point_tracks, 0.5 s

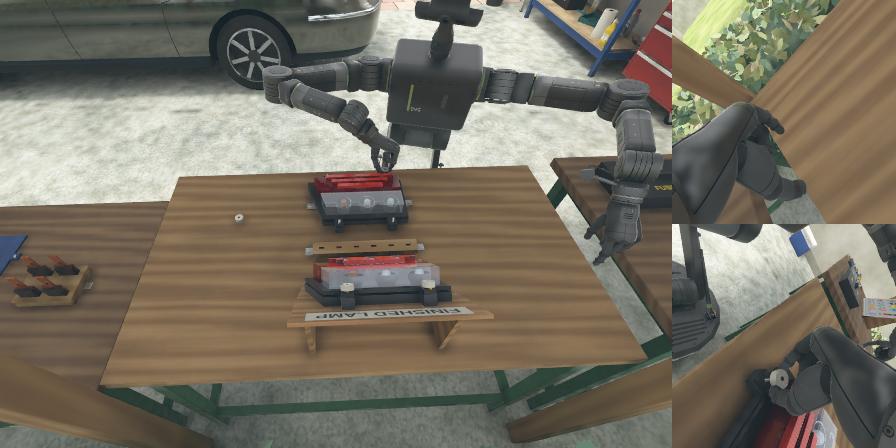R 162 -182 1075, 9 81 59, 95 -24 18, 11, tips 15 28 124, 15 63 125, 7 45 63, -10 43 56, -22 42 51. L 676 64 858, 0 63 78, 21 -76 62, 47, tips 15 -5 125, 15 -89 126, 6 -43 74, -10 -40 66, -21 -39 60. Base. Camera 783, -1 -63 -77
0: (384.2, 132.6, 1.004)
1: (379.9, 168.8, 1.072)
2: (388.5, 166.9, 1.078)
3: (0.015, 0.028, 0.124)
4: (0.015, 0.063, 0.125)
5: (0.007, 0.045, 0.063)
6: (-0.010, 0.043, 0.056)
7: (-0.022, 0.042, 0.051)
10: (623.0, 217.9, 0.765)
11: (588.6, 237.3, 0.879)
12: (595.7, 257.7, 0.838)
13: (0.015, -0.005, 0.125)
14: (0.015, -0.089, 0.126)
15: (0.006, -0.043, 0.074)
16: (-0.010, -0.040, 0.066)
17: (-0.021, -0.039, 0.060)
base: (0.000, 0.000, 0.000)

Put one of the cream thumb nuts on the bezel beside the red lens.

0: (383.8, 136.0, 1.013)
1: (381.0, 171.3, 1.082)
2: (386.6, 170.1, 1.085)
3: (0.016, 0.035, 0.122)
4: (0.016, 0.055, 0.123)
6: (-0.011, 0.043, 0.056)
7: (-0.021, 0.041, 0.052)
10: (623.0, 217.8, 0.765)
11: (588.6, 237.2, 0.879)
12: (595.7, 257.6, 0.838)
15: (0.006, -0.044, 0.074)
